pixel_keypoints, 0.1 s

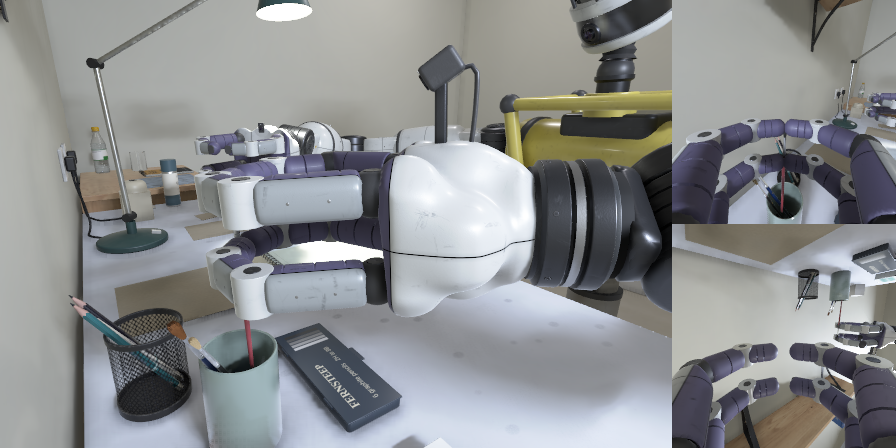R -215 -108 711, -32 32 -89, 95 8 -31, 16, tips 29 -21 210, 29 21 210, -29 21 211, -29 -21 210. L -95 -8 334, -95 -3 32, 32 -27 91, 0, tips 30 12 209, 29 -10 210, -29 -11 210, -29 12 210. Camera 1082, -1 -96 -28

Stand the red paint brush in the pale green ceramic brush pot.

R417397500377411499392412501i500500500m500500500r500500500 L524556532404535533388550523t500499499i500503498m500504498r500496498
